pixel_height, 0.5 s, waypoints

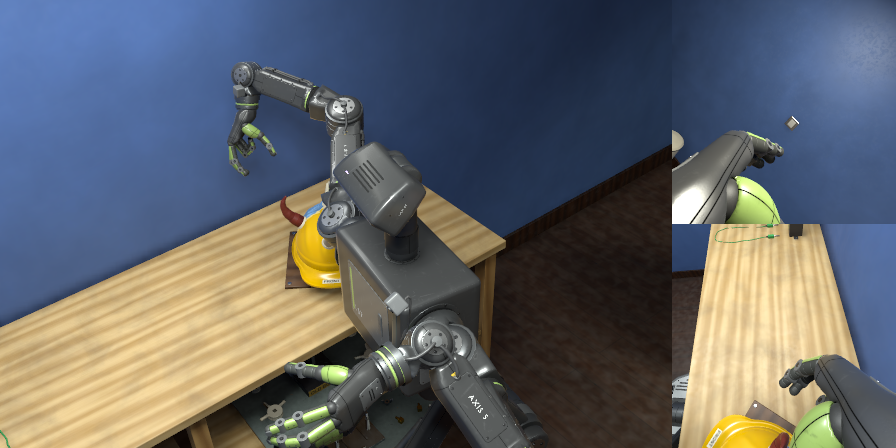R -288 1059 1659, 51 78 -37, -86 49 -16, 75, tips 15 2 124, 24 92 125, 6 92 125, -10 40 66, -21 39 59. L -140 834 689, -98 16 14, 15 4 99, 96, tips 15 12 123, 21 -106 124, 4 -106 125, -13 -107 122, -28 -104 102. Base. Camera 1422, -5 61 79, 100 8 0

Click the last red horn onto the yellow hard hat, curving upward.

done
